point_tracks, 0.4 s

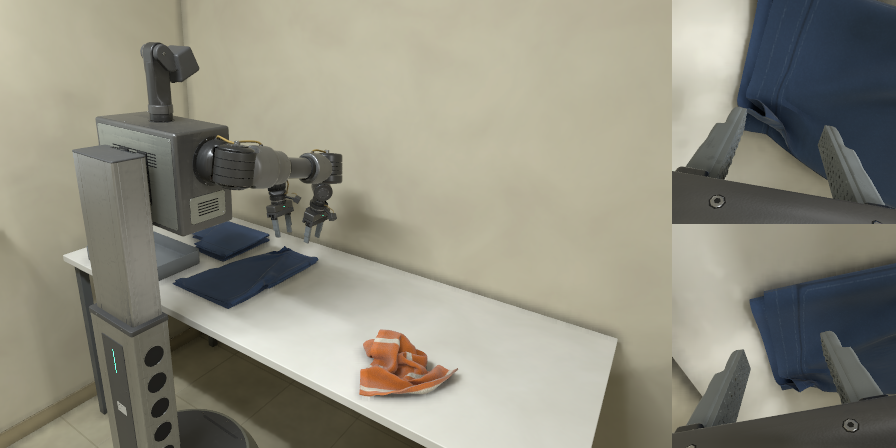R -93 51 1886, -20 87 45, -56 28 -78, 60. L -212 32 1949, 12 96 25, -57 28 -78, 61. Base. Camera 850, 4 -93 -36
0: (316.7, 208.9, 1.832)
1: (317.2, 233.0, 1.917)
2: (305.0, 239.1, 1.855)
10: (278.1, 202.0, 1.919)
11: (276.0, 233.8, 1.917)
12: (289.1, 228.0, 1.980)
base: (0.000, 0.000, 0.000)

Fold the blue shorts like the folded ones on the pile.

0: (318.1, 210.6, 1.828)
1: (317.9, 234.3, 1.914)
2: (305.7, 240.5, 1.852)
10: (279.7, 208.2, 1.906)
11: (278.5, 240.2, 1.903)
12: (291.4, 234.1, 1.966)
